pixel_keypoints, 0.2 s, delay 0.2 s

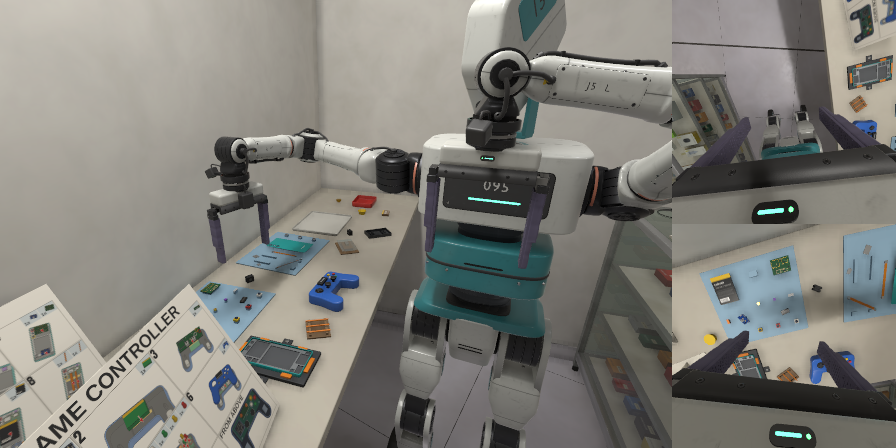R -241 64 968, 3 92 38, 65 -30 69, 128. L 219 42 581, 1 92 38, -91 -15 39, 128. Base. Camera 611, -1 -92 -38

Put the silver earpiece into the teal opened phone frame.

R370478506349555510401528501 L647428500590526500688551500
